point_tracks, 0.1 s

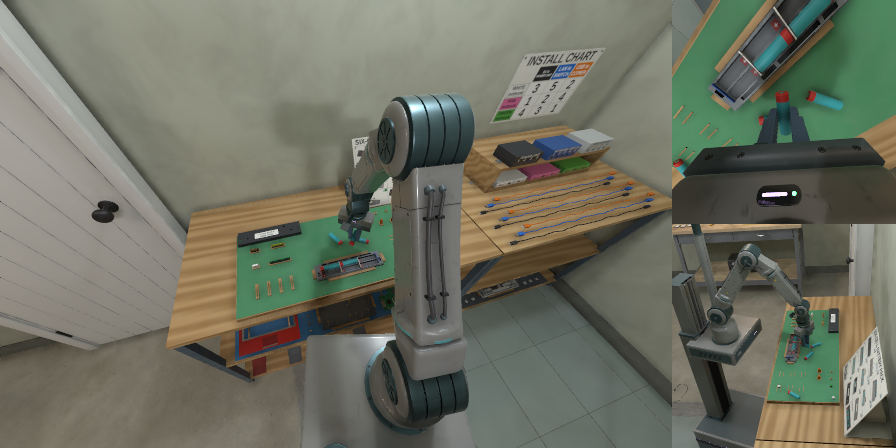R 66 44 808, 0 65 76, -93 -27 23, 17. Base. Camera 721, 0 -66 -75
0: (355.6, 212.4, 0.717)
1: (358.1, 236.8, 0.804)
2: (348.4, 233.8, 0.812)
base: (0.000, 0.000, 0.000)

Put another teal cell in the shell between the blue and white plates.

0: (363.6, 220.0, 0.699)
1: (362.5, 244.3, 0.785)
2: (358.1, 241.1, 0.794)
